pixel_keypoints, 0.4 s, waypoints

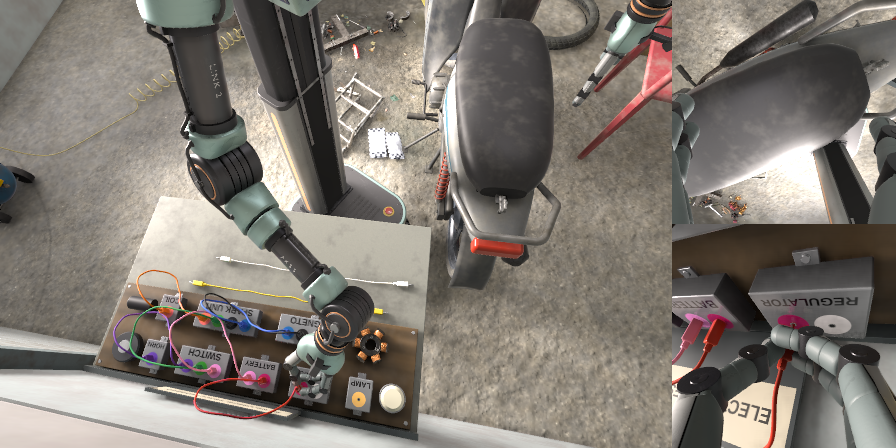R -70 320 715, -38 74 55, 89 46 0, 0, tips 0 -8 145, 12 -1 142, -12 12 147. L 558 -315 758, 9 39 91, -64 72 -24, 126, tips 0 75 145, 12 -74 147, -12 -74 147. Base. Camera 844, -10 -39 -91

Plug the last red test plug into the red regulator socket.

R486687514460731513469737513t500513494i500495498m500480491 L794205500 B500500500
